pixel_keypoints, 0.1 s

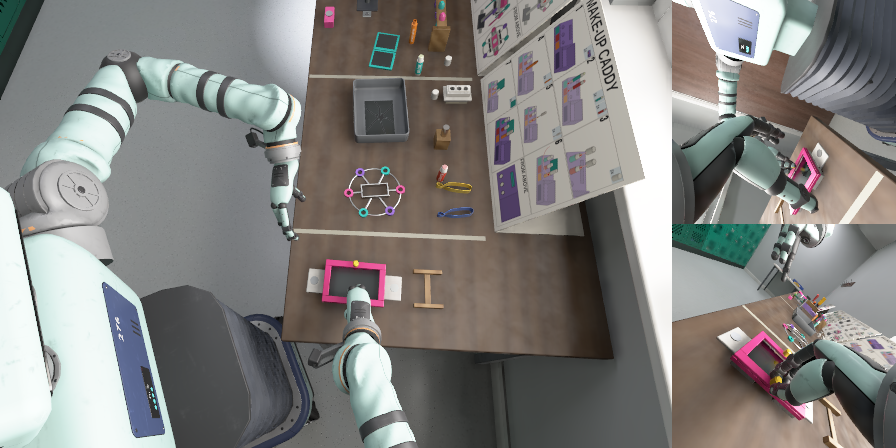R 36 158 814, -1 17 99, 10 -98 17, 0, tips 13 33 104, 22 49 107, 5 43 104. L -77 -15 788, 33 60 73, 17 -80 58, 81, tips 12 8 104, 17 -87 105, 3 -87 105. Base. Camera 850, -4 -37 -93

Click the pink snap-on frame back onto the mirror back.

R521620505516621505517610504t500504499i497492497m500501500 L432424499i500500500m500500500
